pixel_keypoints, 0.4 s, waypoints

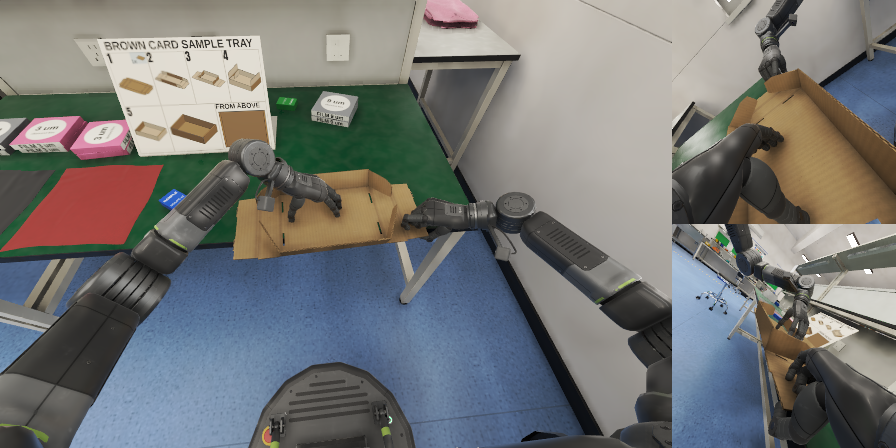R 196 23 648, -48 42 77, -85 -44 -29, 19, tips 17 23 106, 17 71 107, 6 44 75, -10 40 66, -22 39 60. L -55 -22 645, 1 57 82, -98 16 -9, 96, tips 15 12 122, 21 -105 124, 4 -107 125, -12 -106 122, -28 -104 103. Base. Head -6 46. Camera 530, 1 -58 -82

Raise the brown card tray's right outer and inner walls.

R611481501579518503566506500t500500500i500500500m500500500r500500499l501500500 L473442516458495512498486512t499495501i500500500m499501502r500500500l500498500 B500500500 E499500
